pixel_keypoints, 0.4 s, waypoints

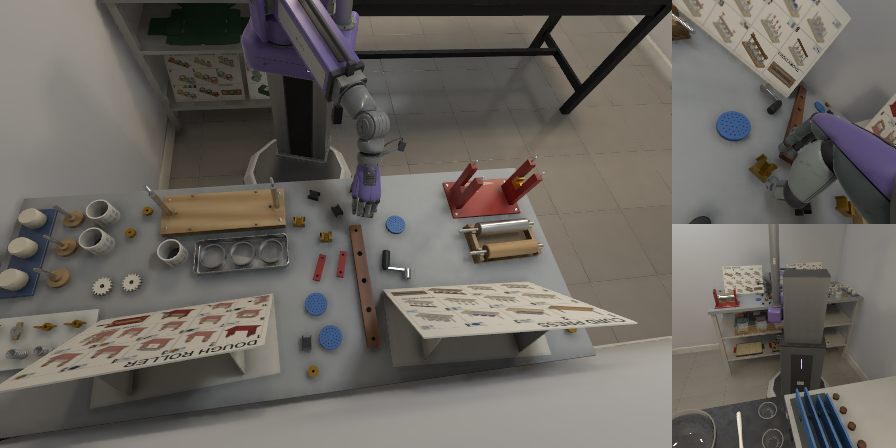R 92 -55 908, -7 44 90, 1 90 -44, 38, tips 15 21 122, 21 74 123, 4 74 123, -13 75 120, -27 77 107. Base. Camera 1705, 7 -43 -90

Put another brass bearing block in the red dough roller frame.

R539438507531461504531483509t500502500i500497500m500498500r500497500l500498500 B500500500
